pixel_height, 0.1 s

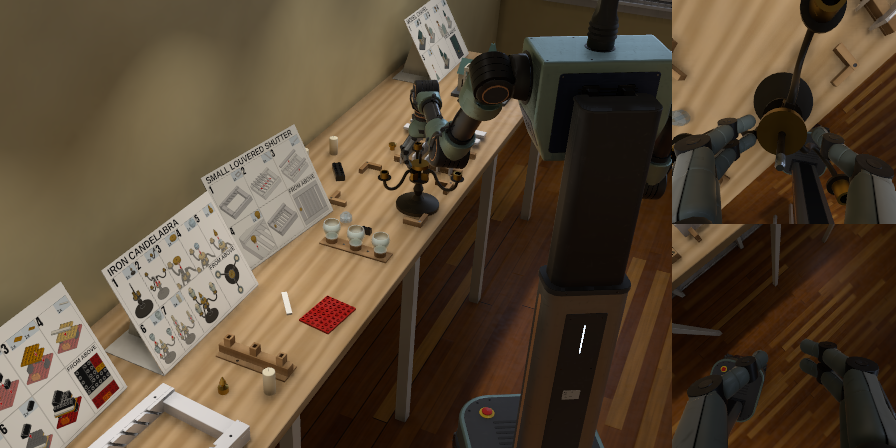R 800 1145 2281, -4 94 35, 92 -10 38, 35, tips 0 -26 146, 12 26 147, -12 25 146. L 268 1260 2337, -1 100 1, 98 1 22, 61, tips 0 40 146, 12 -39 147, -12 -39 147. Base. Camera 1424, 0 54 84, 100 0 0

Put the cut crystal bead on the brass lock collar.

R601135279500500500501t500500500i500500500m500500500 L420151195506500502501t500501500i500499500m500499500 B500500500
